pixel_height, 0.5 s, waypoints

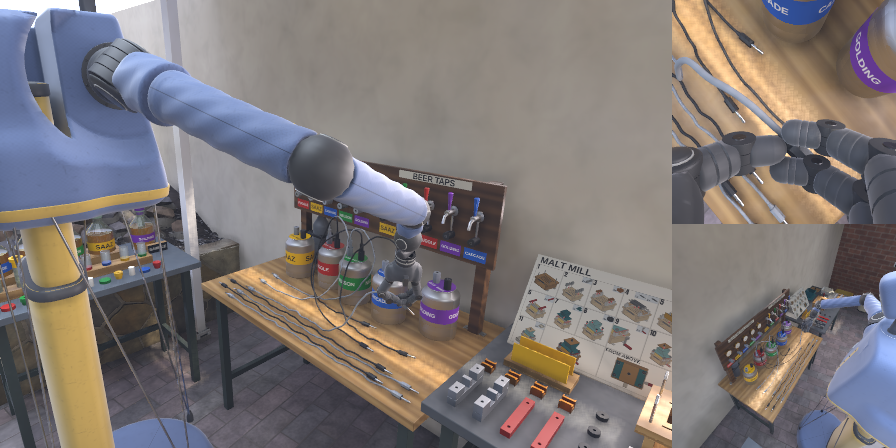R 212 644 1193, 1 94 34, 100 -3 3, 0, tips 0 -10 159, 15 7 161, -15 0 156. Base. Camera 845, 1 31 95, 100 -2 0

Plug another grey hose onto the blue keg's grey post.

R388272273544550495500t500523482i500477486m500490493 B500500500
